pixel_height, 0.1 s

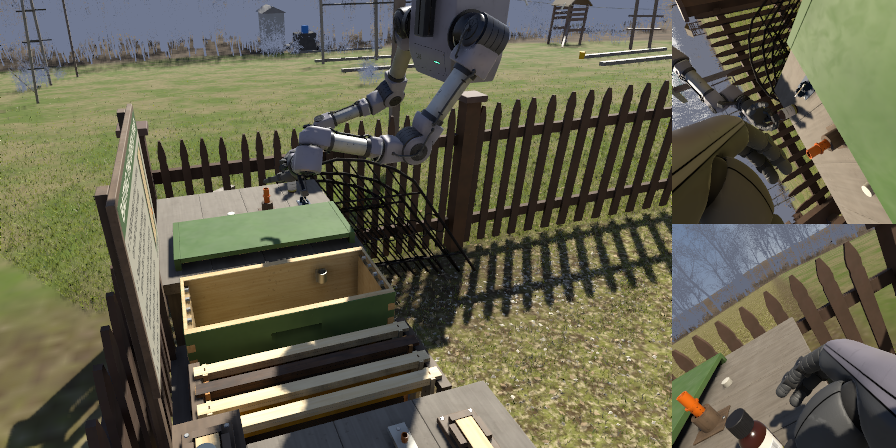R -168 710 1807, -7 41 -91, -99 5 9, 60, tips 15 9 125, 24 84 126, 5 84 125, -11 40 66, -27 37 60. L -194 587 1408, -85 40 34, -45 -23 -86, 57, tips 15 -10 125, 24 -82 126, 5 -83 125, -11 -40 66, -27 -37 60. Base. Camera 783, 0 47 88, 100 1 0

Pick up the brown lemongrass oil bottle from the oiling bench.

R294172057489512506491t500501500i500499500m500498500r500500499l500501500 L274178197500500500482t500490500i499511500m500512500r500500500l500500500 B500500500
